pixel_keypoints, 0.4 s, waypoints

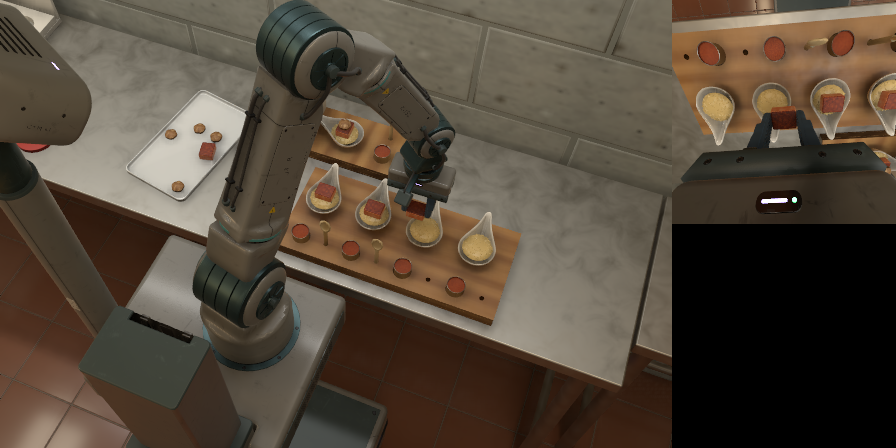R 152 -31 1392, 2 53 85, -93 -30 21, 34. Base. Camera 1279, -1 -53 -85

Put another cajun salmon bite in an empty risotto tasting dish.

R595435512601496512577484511 B500500500
